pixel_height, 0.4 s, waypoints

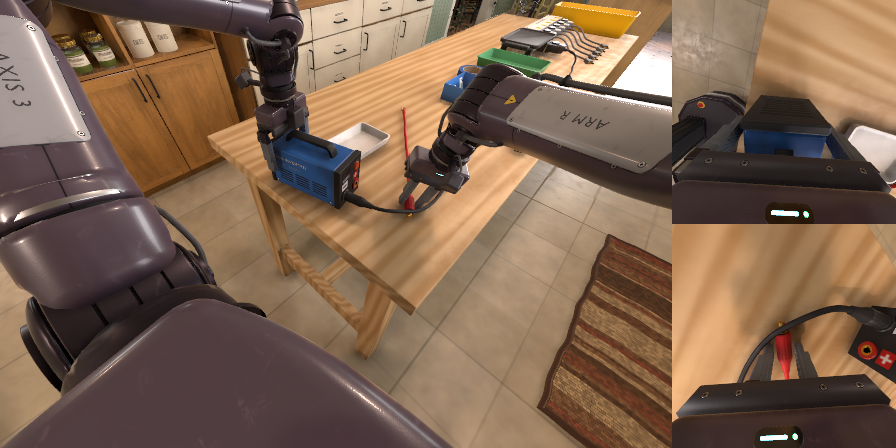R 169 407 404, -27 96 8, -95 -28 16, 29. L -111 355 516, 0 100 0, 53 -1 85, 110. Camera 426, 0 77 64, 100 0 0

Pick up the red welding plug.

R410201016500500500474 L288151071500500500460
